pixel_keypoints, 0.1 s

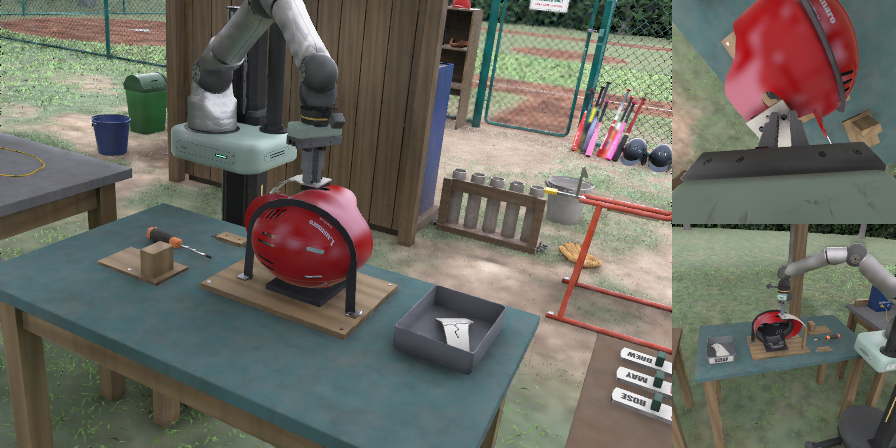R -53 -101 1348, -8 93 37, -81 15 -56, 15. Base. Camera 656, 8 -93 -37

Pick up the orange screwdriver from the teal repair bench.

R480340497483420498468423494 B500500500
